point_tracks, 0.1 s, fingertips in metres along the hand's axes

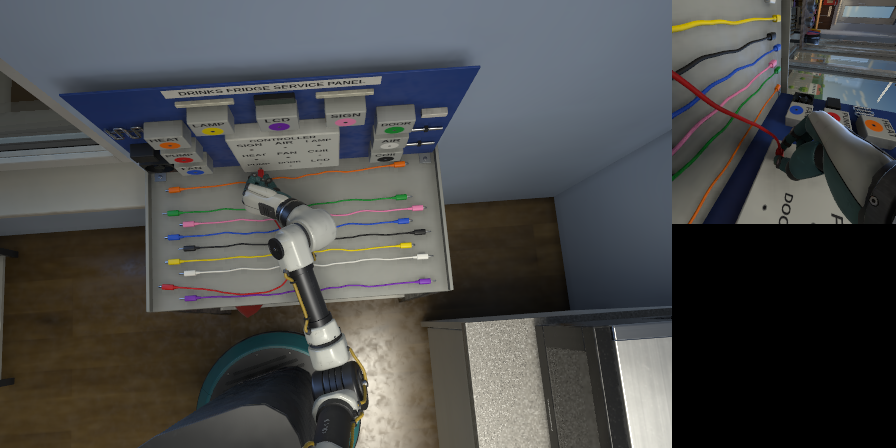R -167 -99 1217, -11 -69 71, -99 12 -4, 0, tips 15 37 124, 16 58 126, 6 45 63, -10 43 56, -22 42 51. Base. Camera 1270, 0 -18 -98
0: (261.2, 215.3, 1.132)
1: (264.9, 178.1, 1.218)
2: (256.0, 179.2, 1.217)
3 thumb: (0.015, 0.037, 0.124)
4 index: (0.016, 0.058, 0.126)
5 middle: (0.006, 0.045, 0.063)
6 ring: (-0.010, 0.043, 0.056)
7 little: (-0.022, 0.042, 0.051)
base: (0.000, 0.000, 0.000)

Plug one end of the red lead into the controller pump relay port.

0: (261.2, 212.9, 1.132)
1: (265.0, 175.8, 1.218)
2: (256.1, 176.9, 1.217)
3 thumb: (0.019, 0.073, 0.105)
4 index: (0.023, 0.022, 0.105)
6 ring: (-0.010, 0.044, 0.055)
